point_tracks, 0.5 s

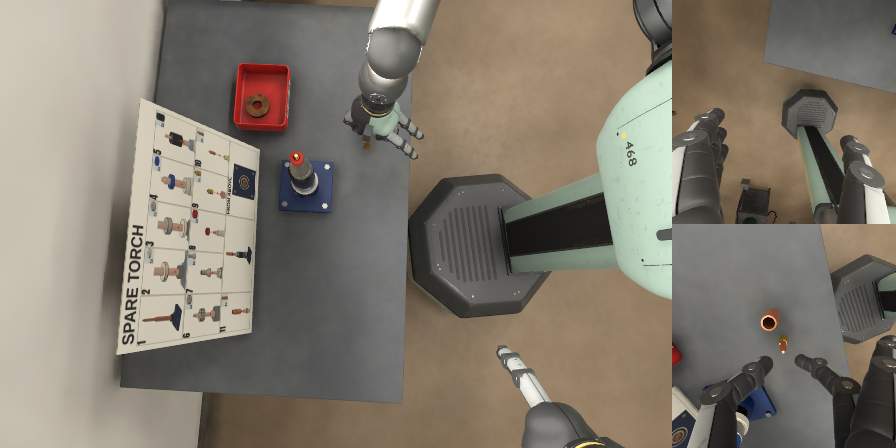R 74 -196 826, 1 13 99, 95 32 -5, 24, tips 0 -22 145, 23 101 131, 0 20 147, -23 102 129. L 235 250 504, 0 14 99, -9 -99 14, 126, tips 0 76 145, 23 -74 147, 0 -74 147, -23 -74 147. Base. Camera 880, 0 -14 -99
0: (375.0, 108.1, 0.707)
1: (359.8, 128.6, 0.827)
2: (379.4, 134.9, 0.825)
3: (0.000, -0.022, 0.145)
4: (0.023, 0.101, 0.131)
5: (0.000, 0.020, 0.147)
6: (-0.023, 0.102, 0.129)
10: (568.3, 455.7, 0.386)
11: (505.5, 355.9, 0.514)
12: (522.4, 473.4, 0.494)
13: (0.000, 0.076, 0.145)
14: (0.023, -0.074, 0.147)
15: (0.000, -0.074, 0.147)
16: (-0.023, -0.074, 0.147)
base: (0.000, 0.000, 0.000)

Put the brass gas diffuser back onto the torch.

0: (372.0, 120.5, 0.762)
1: (360.1, 139.1, 0.882)
2: (374.8, 143.8, 0.880)
3: (0.000, -0.016, 0.145)
4: (0.023, 0.103, 0.128)
5: (0.000, 0.014, 0.147)
10: (568.4, 455.7, 0.386)
11: (505.5, 355.9, 0.515)
12: (522.4, 473.5, 0.494)
